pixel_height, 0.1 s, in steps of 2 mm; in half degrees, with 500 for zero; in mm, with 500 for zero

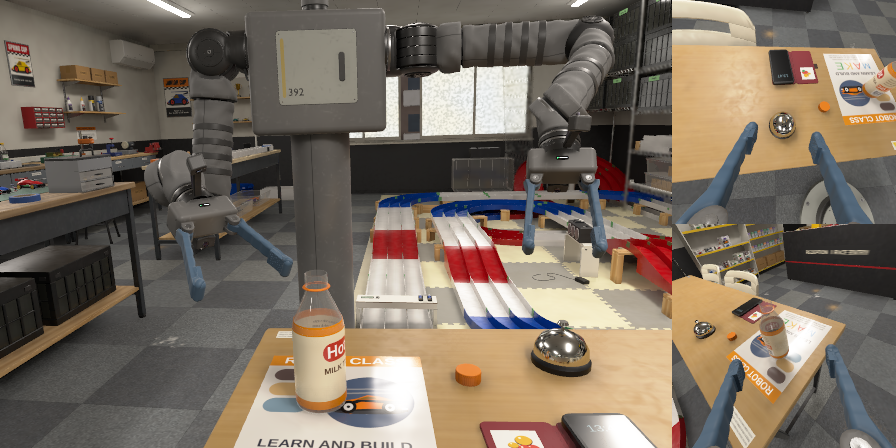R -137 205 634, 56 50 -66, -76 0 -65, 124. L 337 188 688, -19 79 -59, -95 0 31, 81. Camera 1049, -1 21 98, 100 3 0

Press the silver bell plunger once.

R243275422500500500500 L559226439500500500540
